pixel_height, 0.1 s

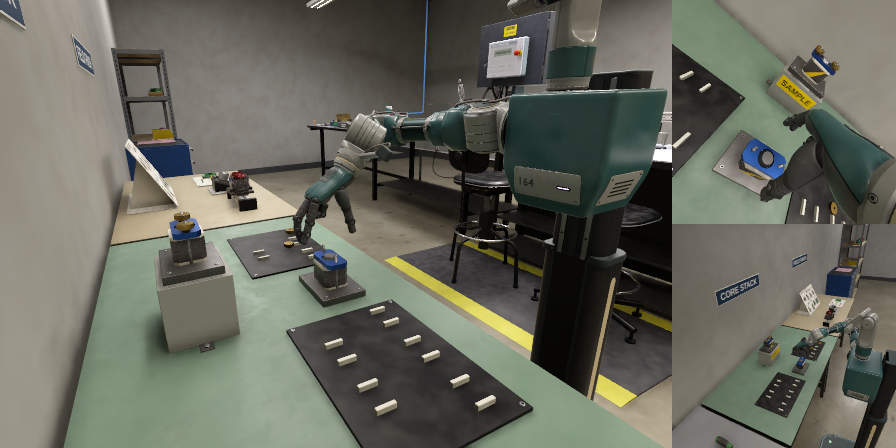R -25 264 759, 0 100 0, -89 0 -46, 96, tips 16 -12 123, 24 106 124, 6 106 125, -10 41 67, -21 38 60. Base. Camera 390, -1 31 95, 100 3 0

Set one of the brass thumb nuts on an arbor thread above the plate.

R322225133501502507482t499516501i500489501m500488500r500500499l500500500 B500500500
